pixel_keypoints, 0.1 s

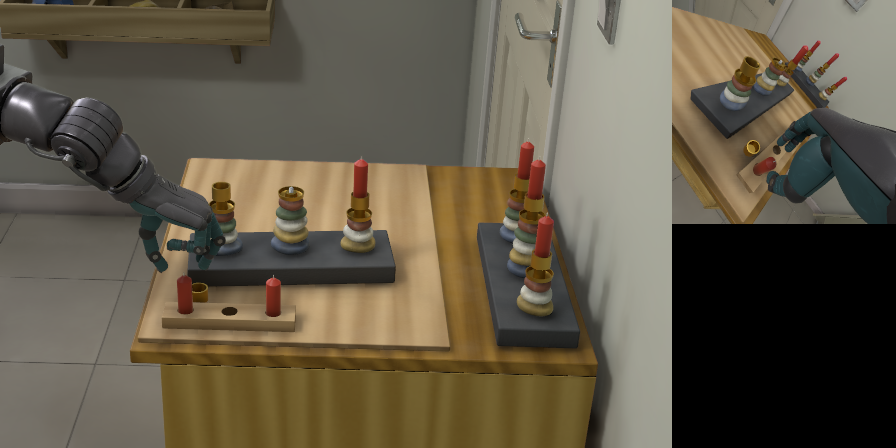R -204 48 1491, -3 88 48, 96 -11 27, 39, tips 15 21 122, 24 74 123, 7 74 123, -8 31 78, -18 32 70. Base. Camera 1667, 3 -88 -48

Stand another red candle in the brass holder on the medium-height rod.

R344435501327559502367551501t500502500i500498500m500498500r500500500l500500500 B500500500
